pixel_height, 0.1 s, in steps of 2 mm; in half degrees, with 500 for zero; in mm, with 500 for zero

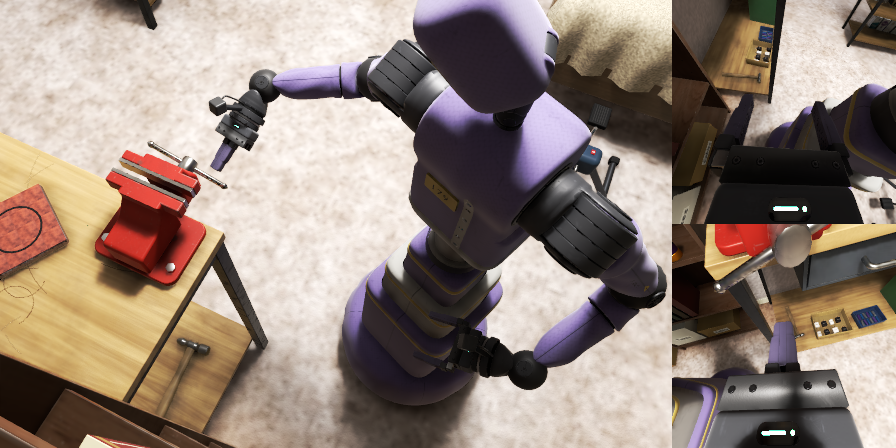R -228 971 576, -53 41 -74, -82 -1 57, 0. L 171 1027 249, -84 36 41, 42 -5 91, 68. Camera 1819, 0 91 42, 100 0 0

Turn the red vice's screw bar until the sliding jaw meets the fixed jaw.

R213171425 L427335396500500500500
